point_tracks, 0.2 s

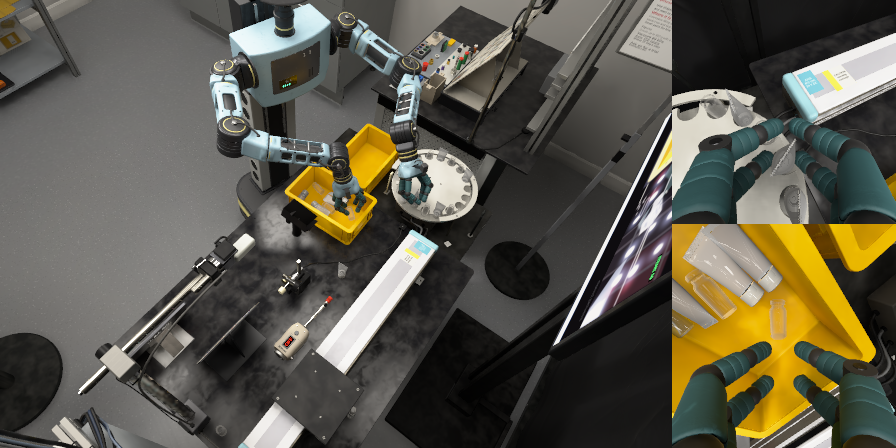R 50 -57 1486, 20 63 75, 96 -27 -3, 20, tips 19 -19 130, 19 17 130, -19 17 130, -19 -18 130. L 265 -79 1440, 27 92 29, -90 35 -27, 4, tips 19 12 129, 19 -8 128, -19 -18 131, -19 17 131. Base. Camera 2110, 5 -53 -85
0: (343.3, 180.4, 1.396)
1: (344.4, 207.5, 1.486)
2: (356.0, 204.3, 1.485)
3: (0.019, -0.019, 0.130)
4: (0.019, 0.017, 0.130)
5: (-0.019, 0.017, 0.130)
6: (-0.019, -0.018, 0.130)
10: (409.2, 162.6, 1.405)
11: (414.4, 199.5, 1.437)
12: (420.7, 197.0, 1.443)
13: (0.019, 0.012, 0.129)
14: (0.019, -0.008, 0.128)
15: (-0.019, -0.018, 0.131)
16: (-0.019, 0.017, 0.131)
base: (0.000, 0.000, 0.000)

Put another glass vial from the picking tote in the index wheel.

0: (342.3, 188.3, 1.433)
1: (343.0, 214.5, 1.523)
2: (355.2, 211.1, 1.521)
3: (0.019, -0.020, 0.131)
4: (0.019, 0.020, 0.131)
5: (-0.019, 0.020, 0.131)
6: (-0.019, -0.020, 0.131)
10: (408.2, 165.8, 1.420)
11: (413.3, 202.4, 1.451)
12: (419.4, 199.9, 1.458)
14: (0.019, -0.009, 0.128)
15: (-0.019, -0.008, 0.128)
16: (-0.019, 0.008, 0.128)
